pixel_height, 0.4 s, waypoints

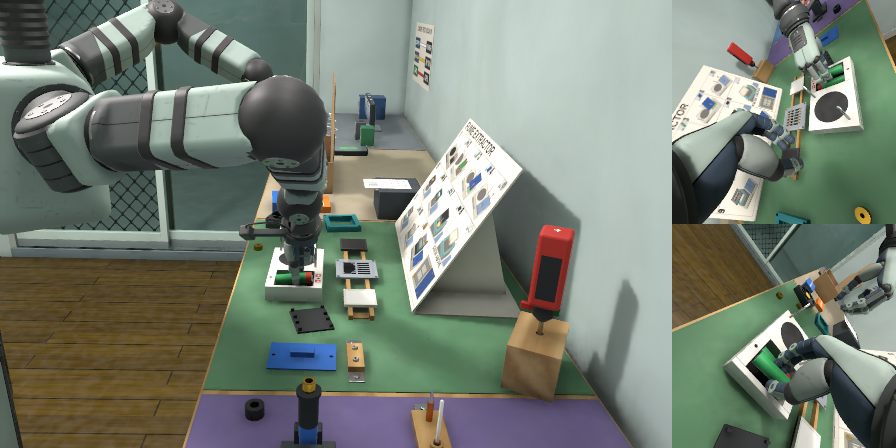R -56 457 910, 2 100 0, -2 0 100, 17, tips 13 25 104, 20 55 106, 6 55 105, -8 35 47. L -48 369 1114, 0 100 0, -68 0 74, 20, tips 12 -23 105, 20 -55 106, 5 -56 105, -9 -34 56. Base. Camera 495, 1 36 93, 100 -3 0

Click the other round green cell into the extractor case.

R295275039500500501509t500494500i500502500m500502499r500500501 L306193126500500500501t500500499i500500499m500500500r500500500
